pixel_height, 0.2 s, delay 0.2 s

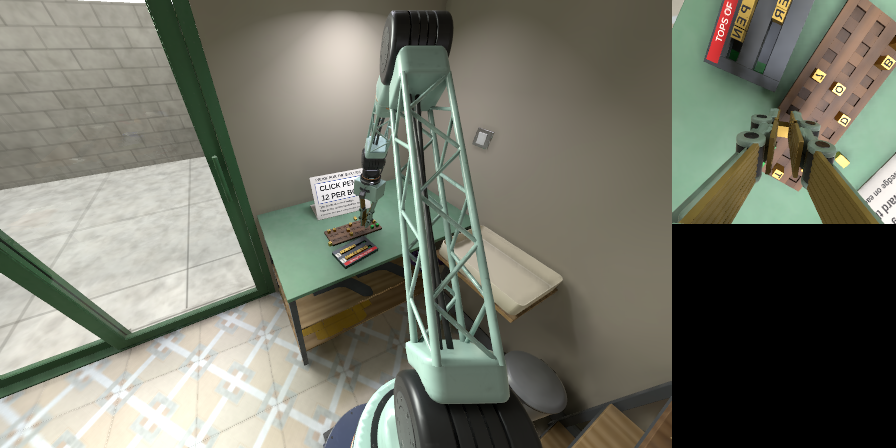R 150 721 882, 0 100 1, -78 -1 63, 13. Base. Camera 804, 0 64 77, 100 0 0

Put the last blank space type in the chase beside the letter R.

R363224084500426500487 B500500500
